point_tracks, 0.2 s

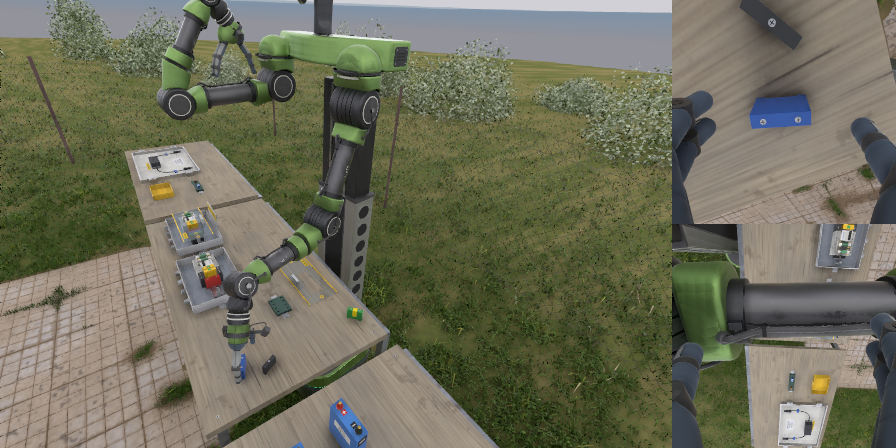R -361 -549 1151, -4 84 54, -75 33 -58, 126, tips 0 -75 146, 12 74 147, -12 74 147. L -271 394 945, -4 84 54, -1 54 -84, 108, tips 0 63 146, 12 -62 147, -12 -62 147. Base. Camera 1800, 4 -84 -54
0: (229.6, 30.7, 1.087)
1: (252.4, 68.6, 1.193)
2: (214.4, 70.9, 1.109)
3: (0.000, -0.075, 0.146)
4: (0.012, 0.074, 0.147)
5: (-0.012, 0.074, 0.147)
10: (237.7, 330.0, 0.880)
11: (237.0, 377.6, 0.891)
12: (247.9, 338.5, 0.999)
13: (0.000, 0.063, 0.146)
14: (0.012, -0.062, 0.147)
15: (-0.012, -0.062, 0.147)
base: (0.000, 0.000, 0.000)

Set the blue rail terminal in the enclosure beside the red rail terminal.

0: (229.7, 30.7, 1.087)
1: (252.4, 68.7, 1.193)
2: (214.5, 70.9, 1.109)
10: (238.6, 334.8, 0.893)
11: (238.6, 378.8, 0.911)
12: (247.7, 345.2, 1.004)
13: (0.000, 0.053, 0.146)
14: (0.012, -0.052, 0.147)
15: (-0.012, -0.052, 0.147)
